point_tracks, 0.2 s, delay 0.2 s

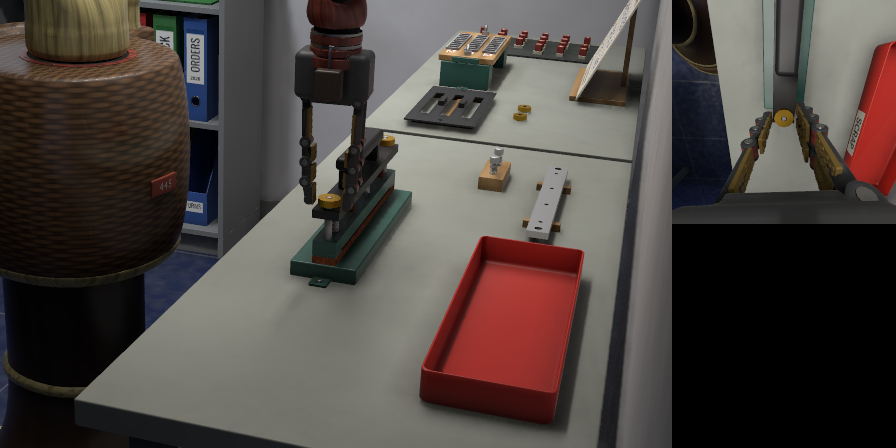R -8 -44 1359, -4 93 36, 98 11 -17, 37. Base. Camera 574, 5 -93 -36
0: (332.9, 96.5, 1.316)
1: (307.1, 185.9, 1.363)
2: (350.9, 190.5, 1.354)
base: (0.000, 0.000, 0.000)

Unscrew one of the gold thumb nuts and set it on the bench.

0: (333.2, 96.5, 1.316)
1: (320.5, 181.2, 1.383)
2: (337.6, 195.5, 1.334)
